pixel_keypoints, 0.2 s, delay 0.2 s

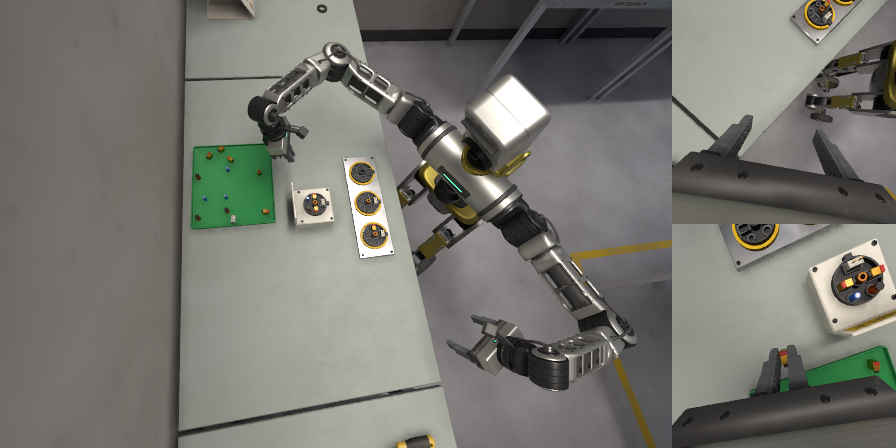R -143 -214 973, 20 35 92, -2 94 -35, 11. L 320 269 768, -36 0 93, 77 -57 29, 84. Base. Camera 953, 10 -34 -93

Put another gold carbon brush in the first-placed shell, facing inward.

R478394488483411494488419501 L668687500 B500500500
